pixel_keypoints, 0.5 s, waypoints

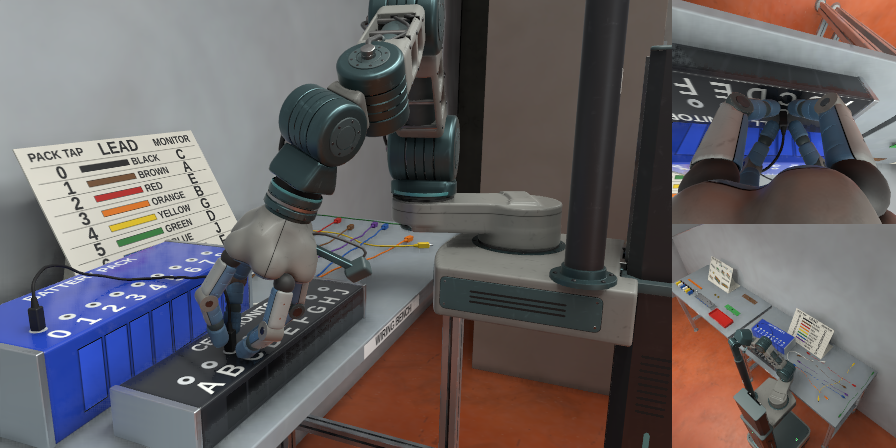R -111 127 695, -37 89 28, -80 -16 -57, 24, tips 0 -20 157, 21 0 157, 0 23 158, -23 0 158. Base. Camera 360, -1 -97 -23

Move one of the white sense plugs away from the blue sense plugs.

R471471495459613504410606485t500484501i515500500m500513500r487500499 B500500500
